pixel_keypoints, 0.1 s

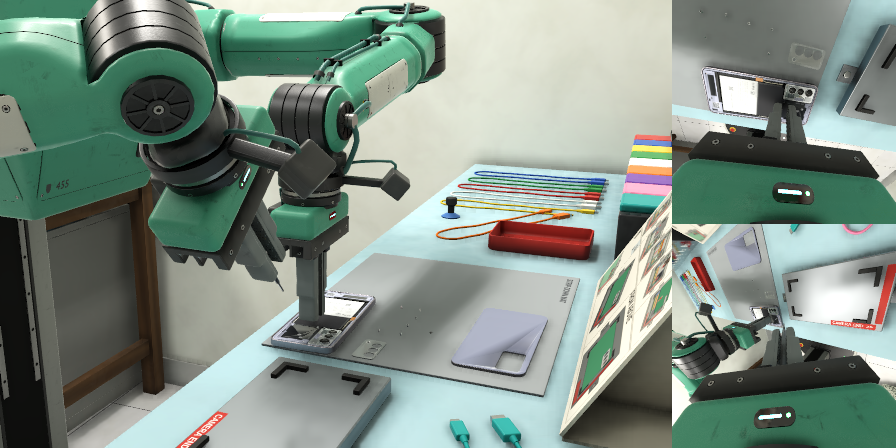R -57 27 597, 25 58 77, -31 81 -51, 8. L -27 91 825, 0 96 26, -36 25 -90, 8. Base. Camera 337, 0 -97 -26

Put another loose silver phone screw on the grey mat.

R371406500433534496424564503 L475468501469632499481617504 B500500500
